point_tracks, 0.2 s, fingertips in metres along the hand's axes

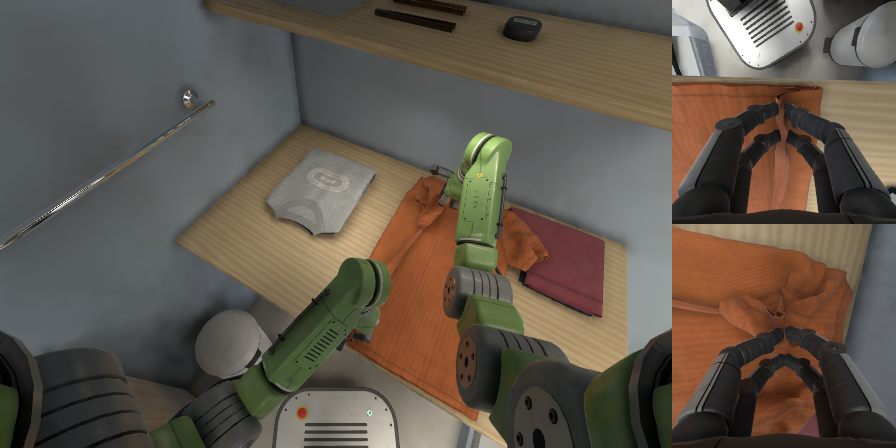R 335 -74 849, 4 31 95, 41 -87 26, 0, tips 17 -6 147, 18 8 149, -18 5 148, -18 -4 148. L 46 245 680, 0 58 81, -86 -41 30, 0, tips 18 3 147, 18 -12 148, -18 -9 148, -18 7 148. Base. Head 0 54. Camera 754, 0 -58 -81
0: (462.3, 180.4, 0.735)
1: (445.6, 201.1, 0.847)
2: (447.7, 195.5, 0.852)
3 thumb: (0.017, -0.006, 0.147)
4 index: (0.018, 0.008, 0.149)
5 middle: (-0.018, 0.005, 0.148)
6 ring: (-0.018, -0.004, 0.148)
10: (357.0, 307.9, 0.582)
11: (350.3, 322.6, 0.683)
12: (357.7, 326.9, 0.677)
13 thumb: (0.018, 0.003, 0.147)
14 index: (0.018, -0.012, 0.148)
15 middle: (-0.018, -0.009, 0.148)
16 ring: (-0.018, 0.007, 0.148)
base: (0.000, 0.000, 0.000)
head: (-0.001, 0.950)

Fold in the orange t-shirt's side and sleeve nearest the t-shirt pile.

0: (463.5, 186.8, 0.748)
1: (446.5, 206.4, 0.859)
2: (448.5, 200.9, 0.865)
3 thumb: (0.018, 0.030, 0.121)
4 index: (0.018, -0.043, 0.104)
5 middle: (-0.018, -0.044, 0.104)
6 ring: (-0.018, 0.045, 0.103)
10: (358.0, 309.7, 0.588)
11: (351.2, 323.9, 0.688)
12: (358.7, 328.3, 0.682)
13 thumb: (0.018, -0.031, 0.120)
14 index: (0.018, 0.039, 0.107)
15 middle: (-0.018, 0.042, 0.105)
16 ring: (-0.018, -0.042, 0.105)
